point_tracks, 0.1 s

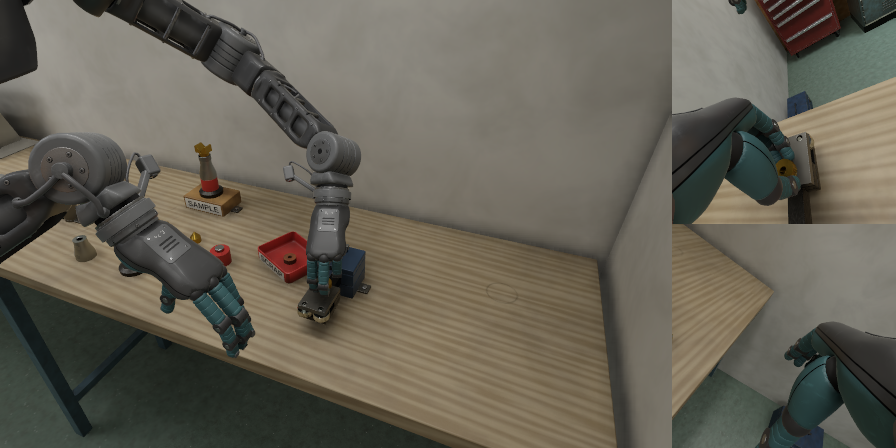R -162 117 541, 1 83 56, 92 22 -34, 96, tips 15 -12 123, 21 106 124, 4 106 125, -13 107 122. L -25 101 778, 1 83 56, 9 -56 82, 19, tips 16 -30 124, 23 -63 124, 6 -66 125, -10 -43 56. Base. Camera 597, -1 -83 -56
0: (184.6, 239.0, 0.474)
1: (167.0, 304.4, 0.560)
2: (243.6, 331.6, 0.521)
3: (0.015, -0.012, 0.123)
4: (0.021, 0.106, 0.124)
5: (0.004, 0.106, 0.125)
6: (-0.013, 0.107, 0.122)
10: (318.6, 223.8, 0.711)
11: (321.9, 272.4, 0.794)
12: (319.4, 286.9, 0.762)
13: (0.016, -0.030, 0.124)
14: (0.023, -0.063, 0.124)
15: (0.006, -0.066, 0.125)
16: (-0.010, -0.043, 0.056)
base: (0.000, 0.000, 0.000)

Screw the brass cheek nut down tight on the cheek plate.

0: (185.1, 238.9, 0.473)
1: (167.5, 304.3, 0.560)
2: (244.2, 331.5, 0.521)
10: (320.7, 224.0, 0.710)
11: (326.2, 276.0, 0.786)
12: (319.0, 283.7, 0.769)
13: (0.012, -0.044, 0.119)
14: (0.023, -0.059, 0.123)
15: (0.006, -0.058, 0.122)
